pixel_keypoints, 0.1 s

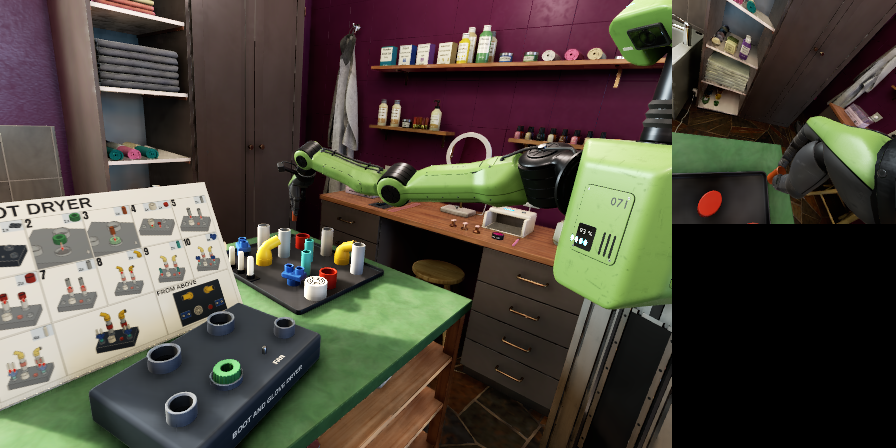R -136 -45 1204, -7 95 29, -29 -30 91, 3, tips 15 33 124, 16 59 126, 7 44 64, -10 42 57. Base. Camera 431, 7 -95 -30

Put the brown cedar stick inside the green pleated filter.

R460416495459470499458469492t501511497i502488496m500501499r500500499 B500500500
